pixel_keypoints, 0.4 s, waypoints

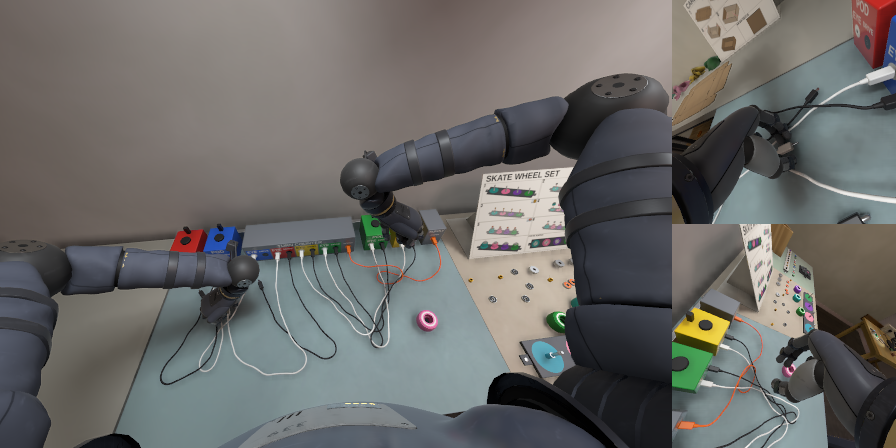R 151 33 558, 1 60 80, 99 8 -7, 25, tips 15 27 125, 24 67 125, 6 67 125, -10 41 66, -22 40 59. L -322 249 660, -2 60 80, 91 -32 26, 25, tips 15 -27 124, 23 -67 125, 6 -66 125, -10 -40 66, -21 -39 59. Base. Head -7 50. Camera 681, 0 -64 -77

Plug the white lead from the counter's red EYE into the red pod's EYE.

R571471499548517500570519499t500500500i500501500r500500500l500500500 L373611489400626492382637488t500500500i500500500m500500500r500500500l501500500 B500500500
